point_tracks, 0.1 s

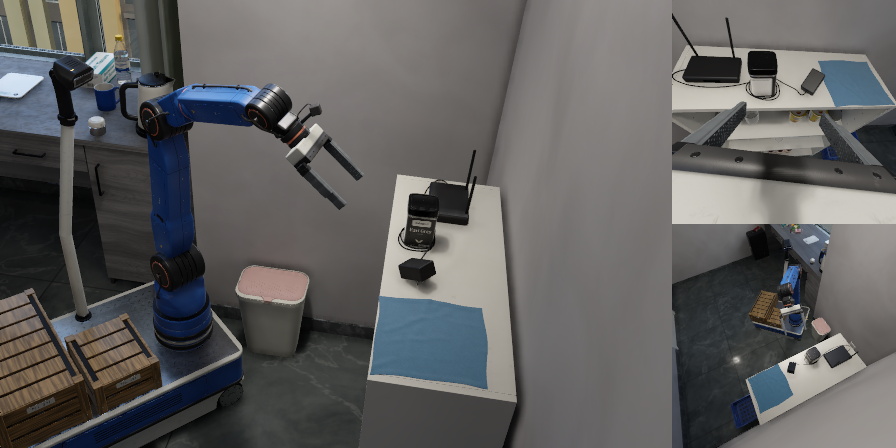R 31 -87 1682, 70 69 19, -32 54 -77, 128. Camera 2121, 6 -81 -59
0: (313.2, 152.5, 1.658)
1: (356.8, 172.7, 1.739)
2: (338.1, 203.3, 1.624)

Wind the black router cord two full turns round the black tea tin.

0: (312.3, 151.9, 1.657)
1: (355.7, 172.5, 1.738)
2: (336.5, 203.0, 1.623)
